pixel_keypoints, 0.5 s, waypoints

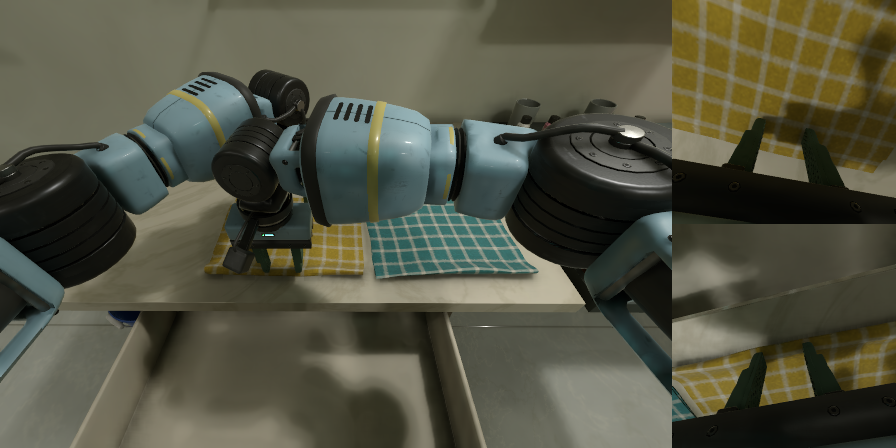R -89 66 476, 1 66 75, -100 0 1, 43. L -86 -44 585, 0 71 71, -100 0 0, 43. Base. Head 0 45. Camera 1203, 0 -71 -71

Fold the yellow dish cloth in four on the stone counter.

R434489512 L451394510443470509472470509 B500500500
